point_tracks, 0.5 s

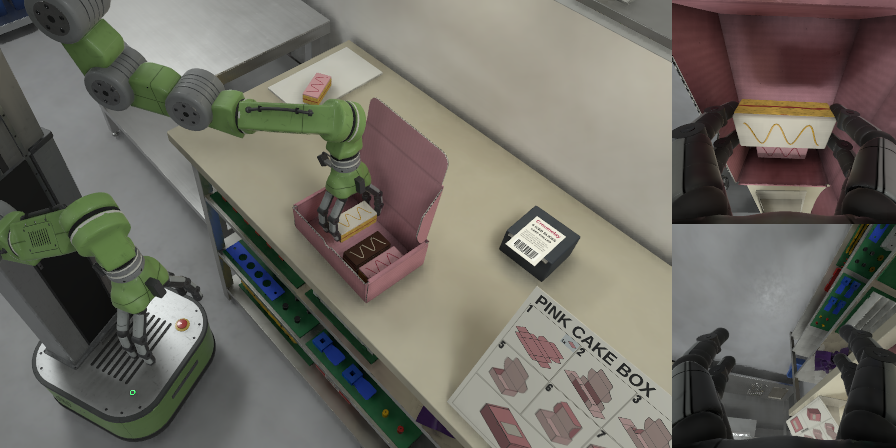R -295 172 1010, 20 68 71, 44 -70 55, 120, tips 18 -68 147, 18 68 147, -18 68 147, -18 -68 147. L 35 -11 1272, 10 73 68, 78 -48 40, 96, tips 18 56 147, 18 -55 147, -18 -56 147, -18 55 147. Base. Camera 1958, 2 -61 -79
0: (134.8, 279.5, 0.926)
1: (139.6, 355.2, 0.972)
2: (188.6, 290.7, 1.049)
3: (0.018, -0.068, 0.147)
4: (0.018, 0.068, 0.147)
5: (-0.018, 0.068, 0.147)
6: (-0.018, -0.068, 0.147)
10: (346.3, 174.8, 1.191)
11: (371.1, 205.6, 1.295)
12: (330.4, 230.7, 1.249)
13: (0.018, 0.056, 0.147)
14: (0.018, -0.055, 0.147)
15: (-0.018, -0.056, 0.147)
16: (-0.018, 0.055, 0.147)
base: (0.000, 0.000, 0.000)

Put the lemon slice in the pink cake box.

0: (133.5, 278.9, 0.925)
1: (138.5, 354.8, 0.971)
2: (187.7, 290.1, 1.049)
10: (344.5, 191.0, 1.232)
11: (366.6, 220.9, 1.333)
12: (332.2, 242.7, 1.293)
13: (0.018, 0.049, 0.148)
14: (0.018, -0.043, 0.148)
15: (-0.018, -0.042, 0.148)
16: (-0.018, 0.040, 0.147)
